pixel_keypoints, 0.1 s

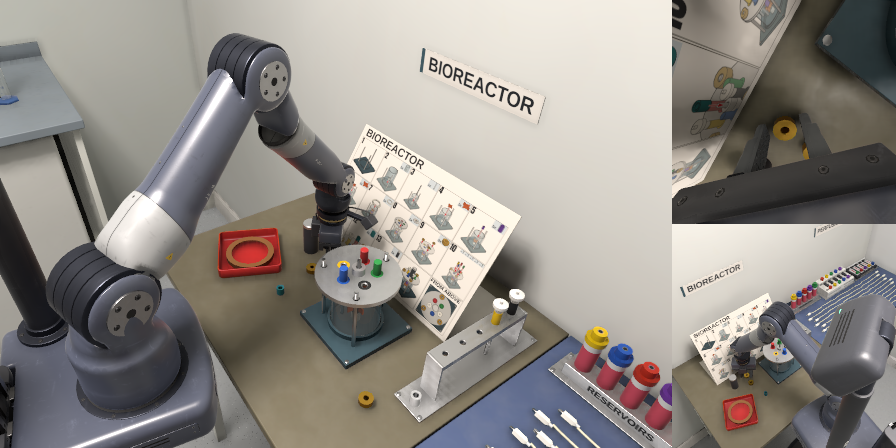R -11 84 1141, -3 80 60, -9 59 -80, 40. Base. Camera 772, 2 -80 -60

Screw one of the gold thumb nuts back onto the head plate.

R496491501496542501493567501
